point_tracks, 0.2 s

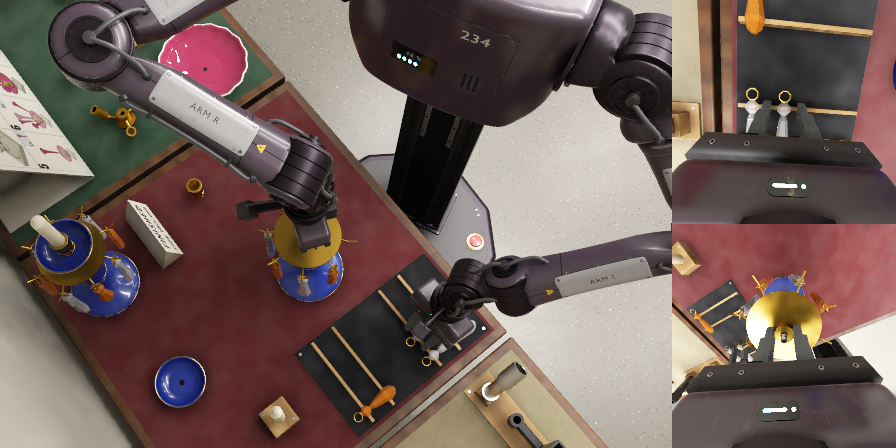R -47 13 1218, -2 33 94, -28 -91 31, 25. L 153 203 1374, -29 51 81, -62 -75 25, 36. Base. Camera 1387, 2 -33 -95
0: (304.9, 205.0, 1.104)
1: (309.8, 243.7, 1.211)
2: (302.3, 218.2, 1.225)
10: (445.2, 306.2, 1.277)
11: (408.7, 321.5, 1.381)
12: (428.5, 345.5, 1.367)
base: (0.000, 0.000, 0.000)

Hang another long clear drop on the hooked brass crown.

0: (305.1, 204.7, 1.104)
1: (308.1, 236.1, 1.214)
2: (304.8, 224.9, 1.220)
10: (445.3, 306.2, 1.276)
11: (415.0, 329.1, 1.376)
12: (422.2, 337.8, 1.371)
